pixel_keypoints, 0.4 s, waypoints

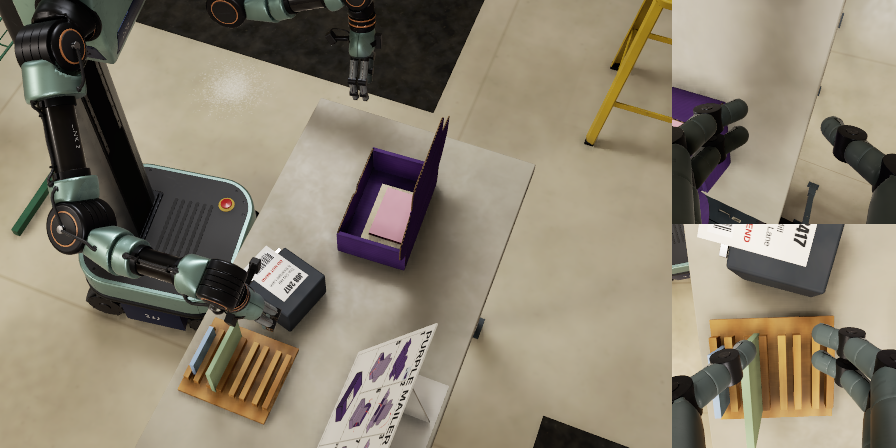R -158 174 1795, 14 31 94, 93 29 -23, 42, tips 0 -30 145, 12 29 147, -12 29 147. L 64 -312 2115, 5 77 64, 28 -63 73, 56, tips 0 37 146, 12 -35 147, -12 -35 147. Base. Camera 1767, -3 -51 -86

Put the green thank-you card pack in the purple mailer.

R365652491365662492398680492t500499500i500500500m500500500 L526222500531281499523305501i500500500m500500500 B500500500
